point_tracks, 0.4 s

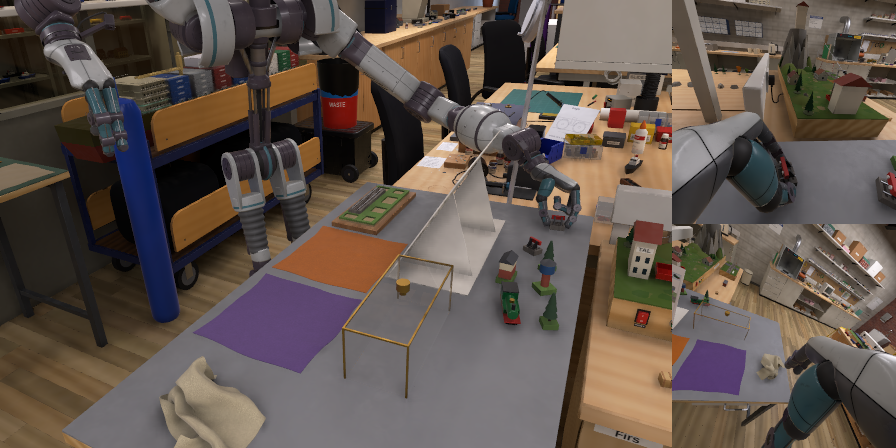R -424 -164 949, 3 90 43, 59 33 -73, 119, tips 21 -14 152, 30 130 154, 6 130 155. L 615 -9 1430, -15 98 -14, -95 -11 29, 18, tips 21 -31 153, 23 -85 155, 9 -54 81. Base. Camera 1506, -3 -90 -44
0: (89.1, 66.6, 0.897)
1: (95.2, 126.5, 1.000)
2: (115.4, 141.9, 0.898)
3: (0.021, -0.014, 0.152)
4: (0.030, 0.130, 0.154)
5: (0.006, 0.130, 0.155)
10: (560.6, 177.8, 1.446)
11: (549.3, 219.0, 1.435)
12: (564.0, 220.4, 1.424)
13: (0.021, -0.031, 0.153)
14: (0.023, -0.085, 0.155)
15: (0.009, -0.054, 0.081)
base: (0.000, 0.000, 0.000)

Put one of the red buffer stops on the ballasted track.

0: (89.1, 66.6, 0.897)
1: (95.3, 126.5, 1.000)
2: (115.4, 142.0, 0.898)
10: (560.5, 176.4, 1.445)
11: (552.0, 217.8, 1.432)
12: (561.0, 218.7, 1.425)
13: (0.021, -0.038, 0.151)
14: (0.024, -0.077, 0.153)
15: (0.009, -0.055, 0.079)
